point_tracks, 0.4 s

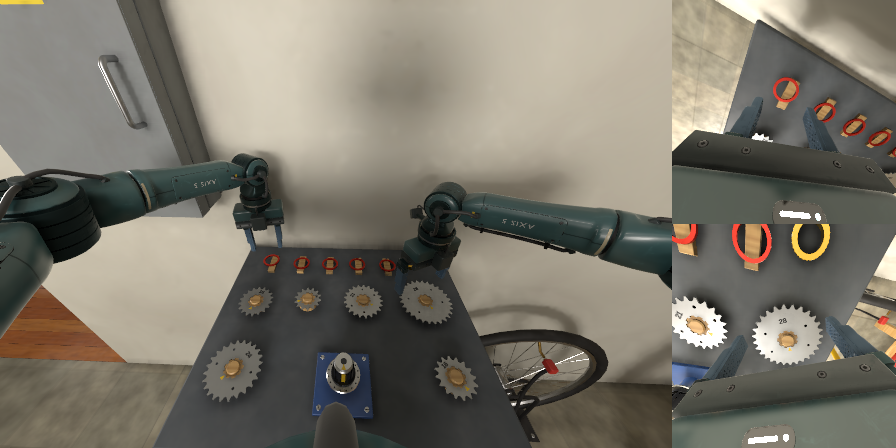R 198 130 544, 0 82 58, 92 -23 32, 110. L -185 53 622, 0 81 58, 98 -12 16, 57. Base. Head 0 35. Camera 481, 0 -81 -58
0: (432.4, 239.1, 0.475)
1: (396.5, 287.7, 0.523)
2: (441.3, 270.8, 0.565)
10: (256.9, 204.3, 0.552)
11: (280.5, 241.1, 0.628)
12: (250.7, 244.9, 0.616)
base: (0.000, 0.000, 0.000)
head: (0.000, 0.619)

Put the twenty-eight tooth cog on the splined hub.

0: (432.7, 238.9, 0.474)
1: (396.7, 287.5, 0.523)
2: (441.6, 270.7, 0.564)
10: (258.8, 211.6, 0.566)
11: (281.3, 246.7, 0.643)
12: (252.1, 250.7, 0.629)
head: (-0.001, 0.619)
